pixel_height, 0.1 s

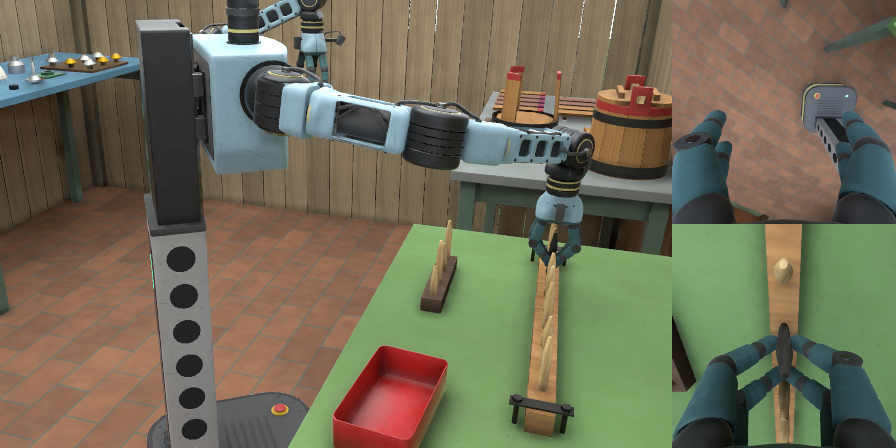R 425 545 1172, 0 100 1, 95 0 -30, 9, tips 19 -12 130, 19 13 131, -19 7 128, -19 -6 128. L -60 337 1819, 0 100 0, 31 0 -95, 112, tips 19 66 131, 19 -66 131, -19 -66 131, -19 66 131. Base. Camera 642, 1 38 93, 100 -1 0

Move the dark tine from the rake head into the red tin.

R553245122500500500491t500507497i500488495m500496498r500503498
